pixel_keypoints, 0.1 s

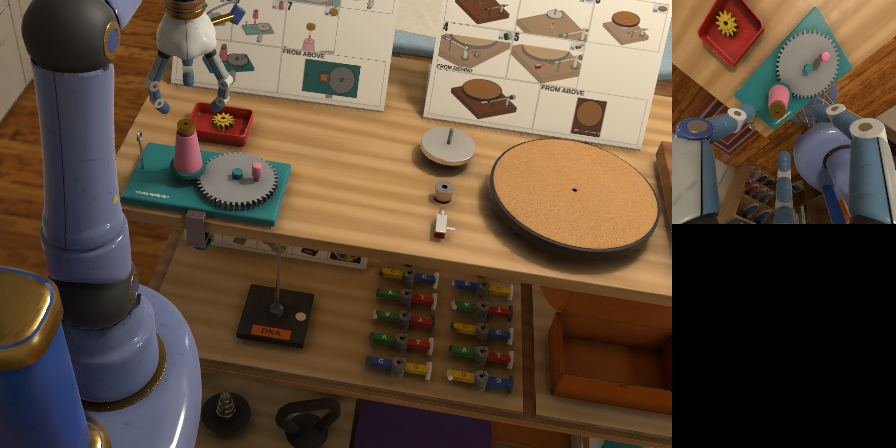R -228 -200 1306, -8 72 69, 16 69 -70, 74, tips 0 -46 147, 38 22 147, -38 22 147. Base. Camera 966, 8 -72 -69

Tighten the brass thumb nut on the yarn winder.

R369195469366274472377329468t500498500i503501500m497502500
